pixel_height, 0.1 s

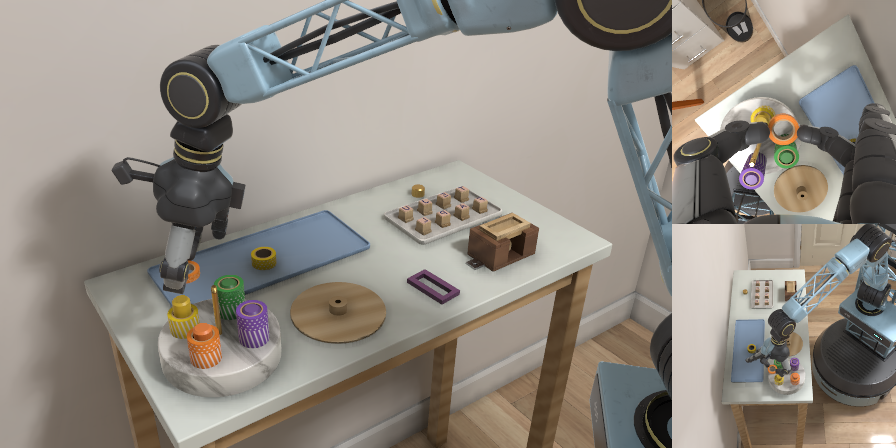R -218 555 802, -23 97 5, 5 -3 100, 33, tips 0 -30 158, 30 109 170, 0 26 160, -30 106 171. Camera 676, 0 52 86, 100 1 0

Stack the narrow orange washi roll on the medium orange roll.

R186272135499482499485t500510496i500499500m500484493r500496502
